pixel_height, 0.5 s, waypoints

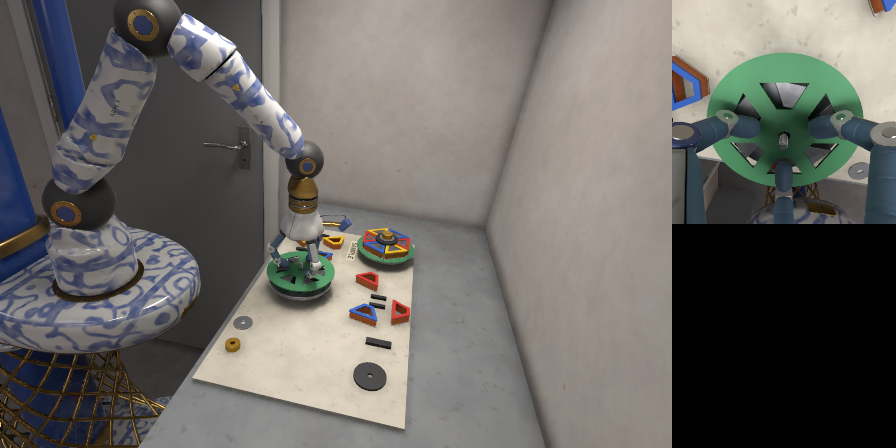R -40 495 712, 1 100 2, -50 2 -87, 50, tips 0 -33 135, 29 16 134, -28 16 134. Base. Camera 561, 4 47 88, 100 -8 0

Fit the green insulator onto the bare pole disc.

R300259085500500500509t500496504i504502505m496502505 B500500500
